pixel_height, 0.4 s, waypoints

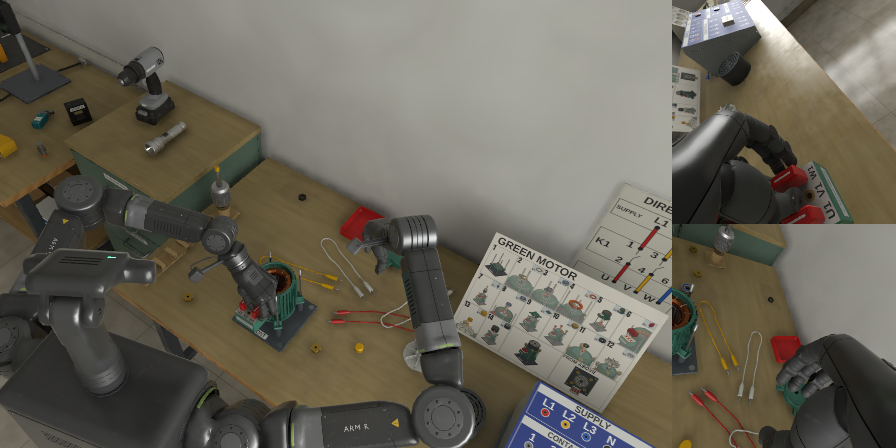R 130 874 677, 0 100 0, -27 0 96, 44, tips 15 17 124, 21 76 125, 4 76 125, -12 77 121, -28 79 109. L -136 1075 660, 0 100 -1, -82 0 57, 18, tips 15 -32 123, 24 -65 125, 6 -65 125, -10 -41 62, -22 -40 56. Base. Camera 1225, 4 75 66, 100 -5 0

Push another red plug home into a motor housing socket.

R373257351500500500501t500499500i500500500m500501500r500499500l500500500 L256309152500500500508t501509501i500499500m500500500r500501507l500500502 B500500500
